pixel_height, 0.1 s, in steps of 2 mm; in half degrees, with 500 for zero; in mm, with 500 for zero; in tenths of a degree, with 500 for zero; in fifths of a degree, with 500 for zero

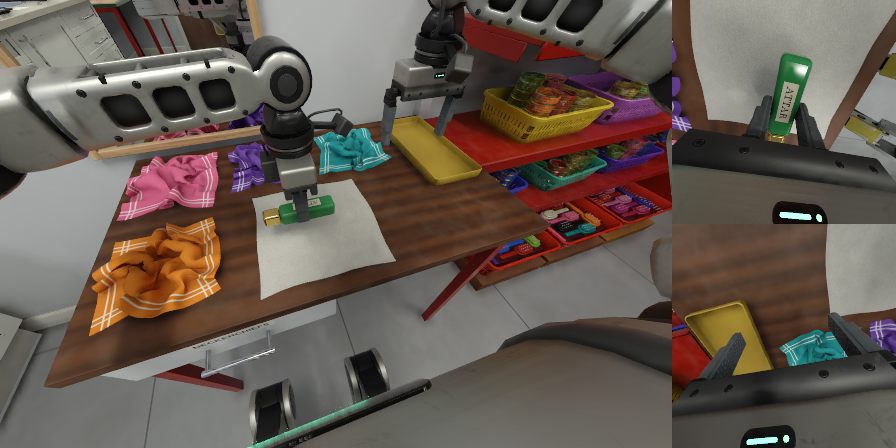R 154 227 424, 0 100 0, -96 0 -29, 110. L -64 294 284, 0 100 -1, 29 -1 -96, 32. Base. Head -17 50. Camera 1100, 0 77 64, 100 0 0

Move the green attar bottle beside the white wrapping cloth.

R413132437 L311213395501499500497 B500500500
